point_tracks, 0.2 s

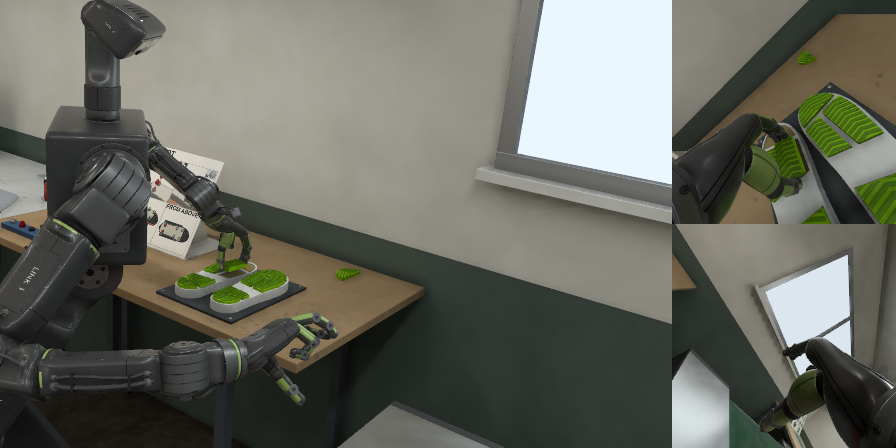R -36 224 1142, 74 54 40, 40 -83 39, 96, tips 15 -11 123, 24 102 125, 7 104 125, -10 40 66, -22 39 60. L -270 100 1872, -9 95 30, -60 19 -78, 62, tips 15 -9 124, 23 -85 126, 7 -87 125, -10 -42 56, -22 -42 51. Base. Camera 1545, 9 -95 -30
0: (253.0, 327.3, 1.094)
1: (297.1, 397.2, 1.119)
2: (326.9, 331.2, 1.164)
3: (0.015, -0.011, 0.123)
4: (0.024, 0.102, 0.125)
5: (0.007, 0.104, 0.125)
6: (-0.010, 0.040, 0.066)
7: (-0.022, 0.039, 0.060)
10: (233.9, 217.7, 1.835)
11: (220.3, 265.0, 1.840)
12: (242.7, 257.7, 1.903)
13: (0.015, -0.009, 0.124)
14: (0.023, -0.085, 0.126)
15: (0.007, -0.087, 0.125)
16: (-0.010, -0.042, 0.056)
17: (-0.022, -0.042, 0.051)
base: (0.000, 0.000, 0.000)

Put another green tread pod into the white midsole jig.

0: (253.0, 327.3, 1.094)
1: (297.0, 397.2, 1.119)
2: (326.9, 331.2, 1.164)
4: (0.024, 0.103, 0.125)
5: (0.006, 0.105, 0.125)
7: (-0.021, 0.040, 0.059)
10: (235.1, 221.5, 1.840)
11: (223.8, 268.1, 1.850)
12: (242.1, 262.1, 1.902)
13: (0.016, -0.025, 0.123)
14: (0.023, -0.079, 0.126)
15: (0.007, -0.076, 0.124)
17: (-0.021, -0.042, 0.051)
